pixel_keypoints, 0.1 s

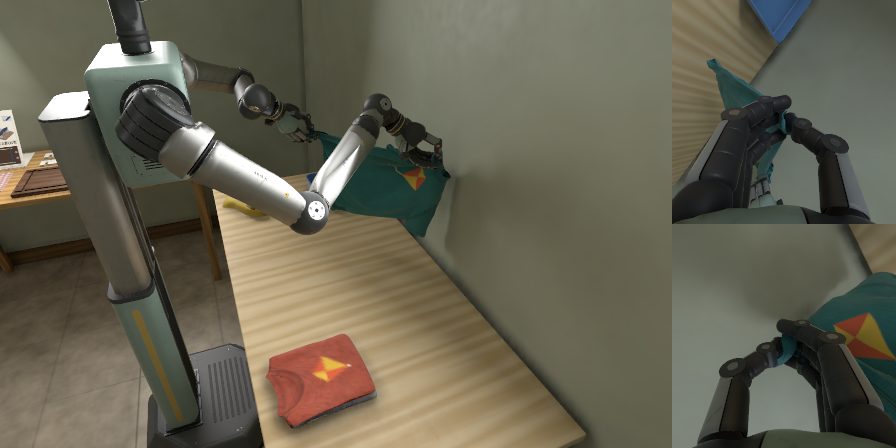R 288 -190 1116, 76 49 42, -62 38 68, 1, tips 0 -6 143, 23 1 144, 0 12 148, -23 3 144. L -81 -298 1276, 61 26 75, 21 -96 17, 0, tips 0 7 144, 23 -1 144, 0 -11 148, -23 -3 144. Base. Camera 897, 0 -82 -57

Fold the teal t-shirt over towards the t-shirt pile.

R569364501600399503596403498t500507497i500500500m500489495r500499499 L449339501475360501474368501t500491496m500510496r500501499 B498498503
